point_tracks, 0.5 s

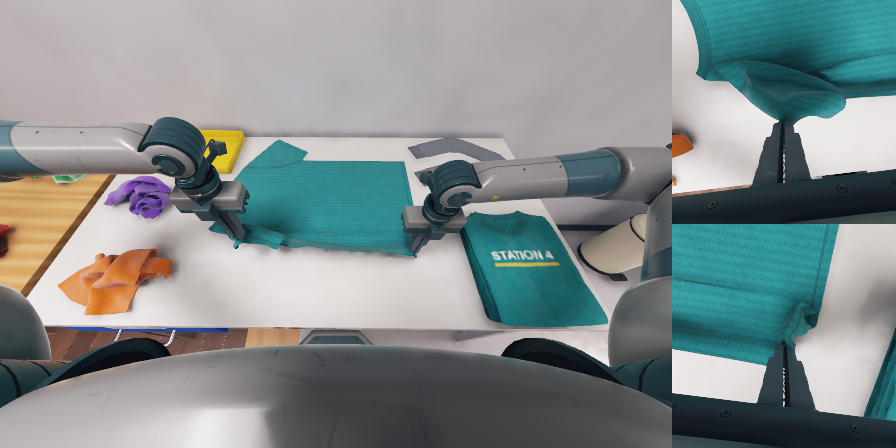R 222 66 637, 0 54 84, 100 0 0, 3. L -246 23 563, 0 54 84, 100 0 0, 4. Base. Head 0 57. Camera 1435, 0 -54 -84
0: (427.9, 223.4, 0.536)
1: (409.1, 246.3, 0.637)
2: (417.2, 246.3, 0.637)
10: (215.5, 202.9, 0.461)
11: (241.6, 232.1, 0.563)
12: (232.3, 232.1, 0.563)
base: (0.000, 0.000, 0.000)
head: (0.001, 1.000)

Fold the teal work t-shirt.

0: (427.9, 224.3, 0.536)
1: (409.6, 246.8, 0.637)
2: (416.6, 246.8, 0.637)
10: (215.5, 203.7, 0.462)
11: (241.0, 232.8, 0.563)
12: (232.9, 232.8, 0.563)
base: (0.000, 0.000, 0.001)
head: (-0.001, 0.999)
